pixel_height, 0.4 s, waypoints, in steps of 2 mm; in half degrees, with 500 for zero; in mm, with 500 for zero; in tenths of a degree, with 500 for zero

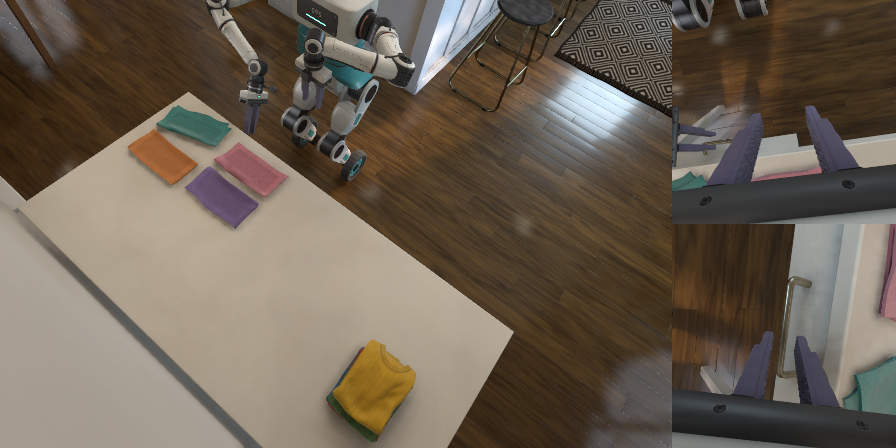R -252 1375 1177, -15 79 -59, -53 -57 -63, 27. L 8 1127 1125, 0 100 0, 77 0 -64, 53. Base. Camera 2128, 8 88 47, 100 -9 0

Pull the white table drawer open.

R247141357499500501500 L311100500
